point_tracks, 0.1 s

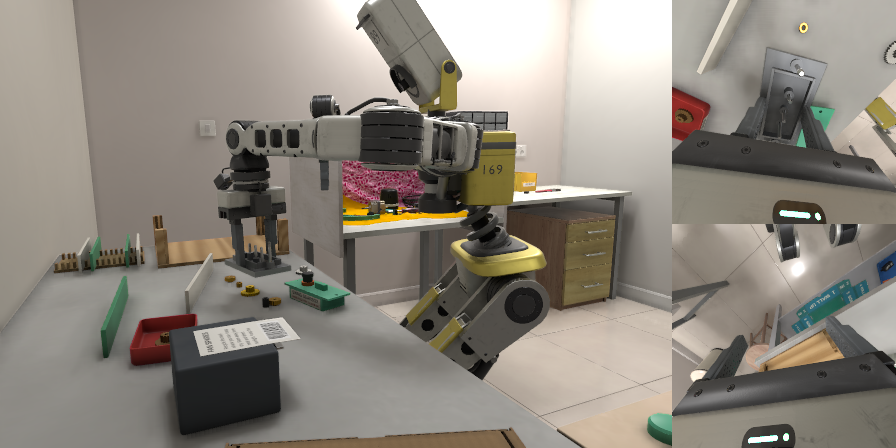R -30 -111 1295, 2 99 17, 0 17 -99, 110. L -145 57 844, 4 99 15, 81 -12 57, 50. Base. Camera 1022, -2 -99 -17
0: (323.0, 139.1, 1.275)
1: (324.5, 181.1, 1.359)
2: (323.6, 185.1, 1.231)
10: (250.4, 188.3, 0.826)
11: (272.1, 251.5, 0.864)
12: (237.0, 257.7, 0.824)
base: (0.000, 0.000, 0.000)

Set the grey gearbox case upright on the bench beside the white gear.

0: (323.2, 139.0, 1.275)
1: (324.6, 181.1, 1.359)
2: (323.8, 185.0, 1.231)
10: (257.3, 184.4, 0.868)
11: (275.3, 245.2, 0.904)
12: (247.0, 250.0, 0.870)
